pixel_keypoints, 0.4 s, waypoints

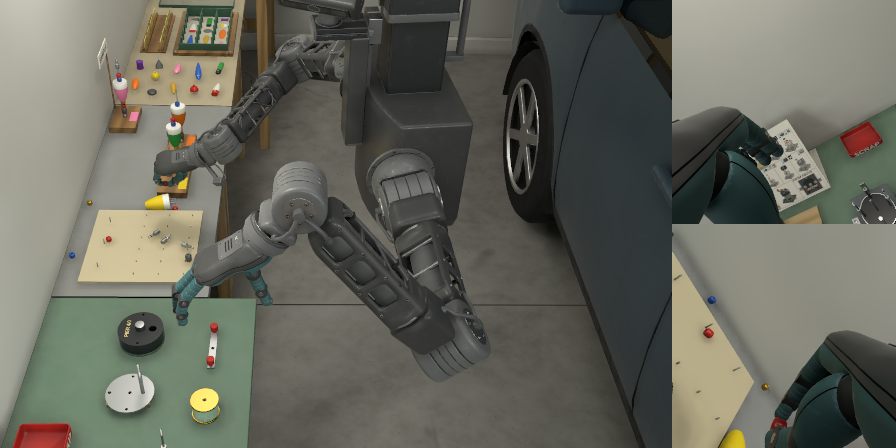R -431 -105 2039, -33 40 85, -94 -8 -33, 1, tips 16 35 125, 16 59 125, 6 44 66, -10 42 59. L -158 112 1148, -4 76 65, 99 -7 14, 96, tips 15 12 123, 21 -106 124, 4 -106 125, -13 -107 122. Base. Camera 1389, 4 -76 -65

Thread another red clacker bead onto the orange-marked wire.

R355374526346393525340393526t501506498i500495499m500500500r500500500 L384521500 B500500500
